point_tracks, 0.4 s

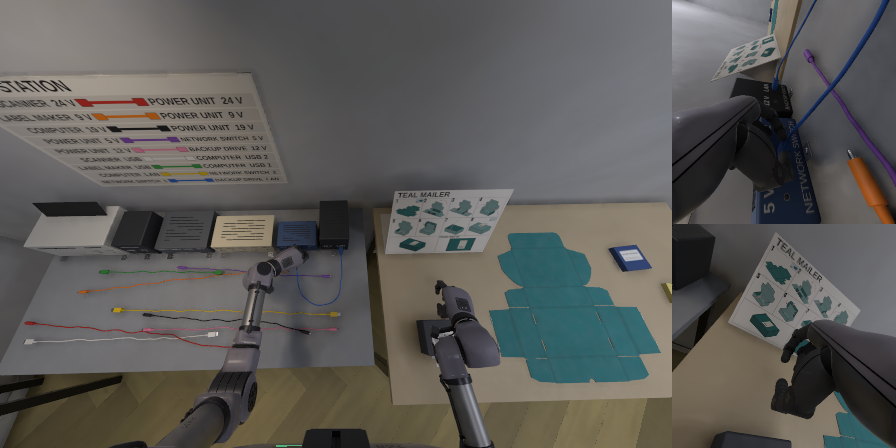R 334 245 731, 2 32 95, 19 -93 31, 13, tips 16 27 108, 23 66 110, 5 43 74, -11 40 66, -27 37 59. L -160 116 929, 1 -31 95, -98 19 7, 4, tips 15 -33 108, 22 -59 110, 5 -45 62, -12 -43 56, -28 -40 51. Base. Head 0 66. Camera 934, 0 -41 -91
0: (455.3, 298.2, 0.617)
1: (437.2, 303.4, 0.726)
2: (437.7, 293.1, 0.736)
3: (0.016, 0.027, 0.108)
4: (0.023, 0.066, 0.110)
5: (0.005, 0.043, 0.074)
6: (-0.011, 0.040, 0.066)
7: (-0.027, 0.037, 0.059)
10: (290.6, 265.4, 0.815)
11: (293.6, 251.6, 0.930)
12: (299.2, 250.6, 0.928)
13: (0.015, -0.033, 0.108)
14: (0.022, -0.059, 0.110)
15: (0.005, -0.045, 0.062)
16: (-0.012, -0.043, 0.056)
17: (-0.028, -0.040, 0.051)
base: (0.000, 0.000, 0.000)
head: (-0.002, 1.152)

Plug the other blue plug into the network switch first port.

0: (455.3, 298.0, 0.617)
1: (437.2, 303.2, 0.726)
2: (437.7, 292.9, 0.736)
3: (0.016, 0.026, 0.109)
4: (0.022, 0.066, 0.110)
10: (290.7, 265.1, 0.815)
11: (293.3, 251.4, 0.930)
12: (299.5, 250.3, 0.928)
13: (0.015, -0.031, 0.109)
14: (0.022, -0.061, 0.110)
16: (-0.012, -0.043, 0.055)
